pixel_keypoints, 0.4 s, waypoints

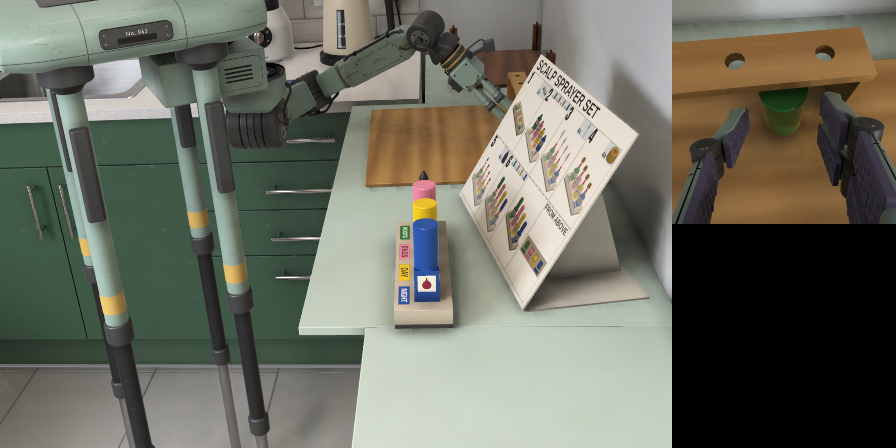R 377 -259 1867, 75 64 17, -18 45 -88, 54. Base. Camera 1585, -7 -89 -44

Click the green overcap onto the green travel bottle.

R641286504679332504680348504 B500500500
